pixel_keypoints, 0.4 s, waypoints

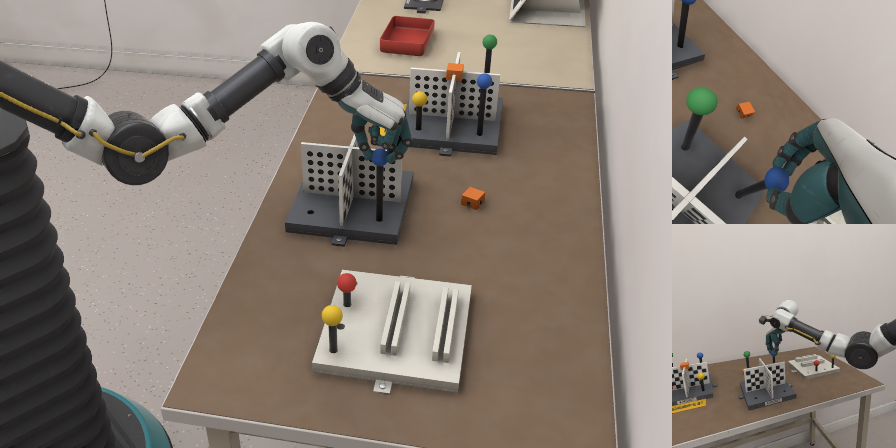R 73 -118 1384, 2 80 60, 100 0 -4, 20, tips 15 28 124, 23 64 125, 7 63 125, -10 36 62, -22 40 52. Base. Camera 901, -3 -80 -60

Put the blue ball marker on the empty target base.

R543303504535399504550399504t502524492i498487496m499488495r500501500l500500500 B500500500
